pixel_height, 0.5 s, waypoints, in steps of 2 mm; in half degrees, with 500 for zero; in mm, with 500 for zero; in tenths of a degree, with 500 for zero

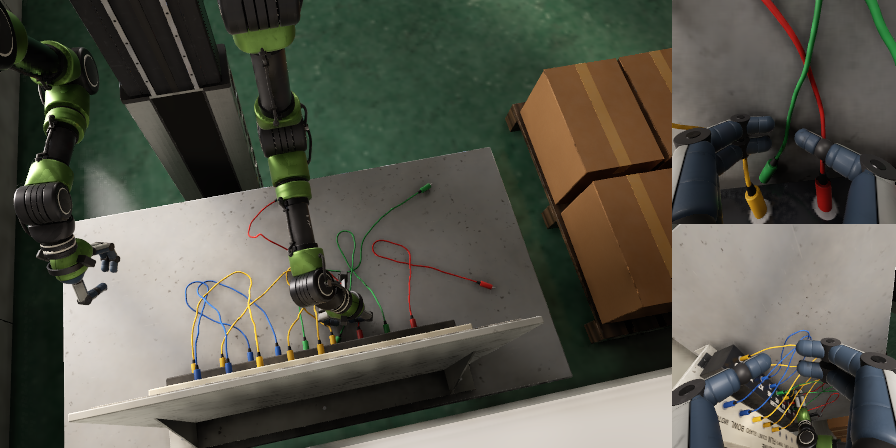R -487 1090 317, 25 97 -5, 15 1 99, 24, tips 0 -21 129, 12 20 131, -12 20 130. L 22 1300 271, -1 100 -8, 100 0 -7, 20, tips 0 19 130, 12 -17 131, -12 -19 131. Base. Camera 2153, 0 93 38, 100 0 0

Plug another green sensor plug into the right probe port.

R108278532500500500499t500500500i500500500m500500501 L343319425500499500489t500495500i500505500m500506499 B500500500
